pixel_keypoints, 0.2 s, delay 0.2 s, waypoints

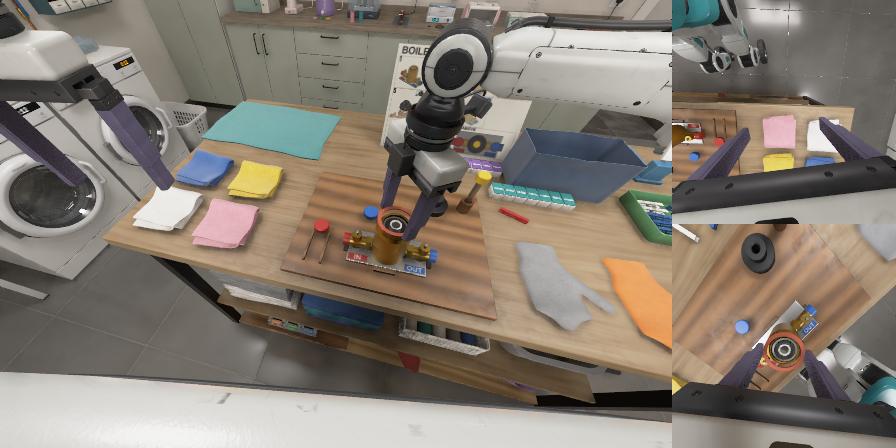R 119 -12 448, -3 62 78, 35 74 -58, 75. L -320 -69 341, 0 61 79, -100 -5 4, 128. Camera 488, 0 -61 -79

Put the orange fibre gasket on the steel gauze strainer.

R577421522549470513572520522 L200299500
